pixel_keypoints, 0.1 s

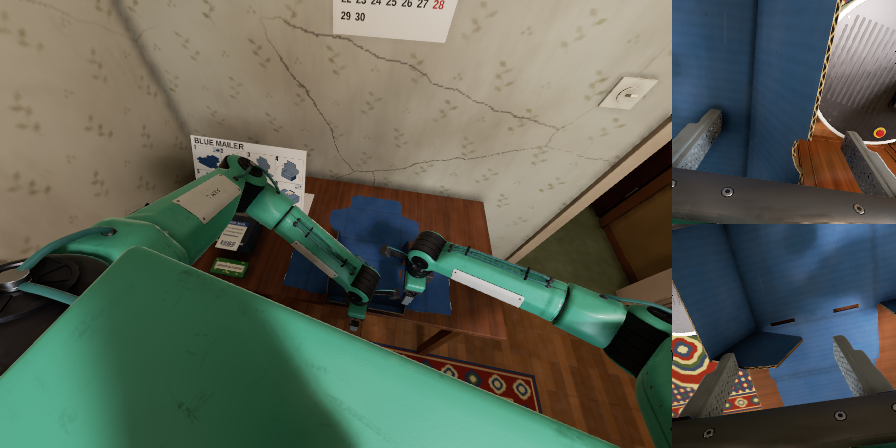R 211 185 777, -1 59 81, 24 -78 57, 87. L 67 264 815, 1 57 82, -23 80 -55, 110. Base. Head 22 55. Camera 831, 1 -58 -82

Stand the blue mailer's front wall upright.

R580555530569604533571561523 L522604518514661502523598517
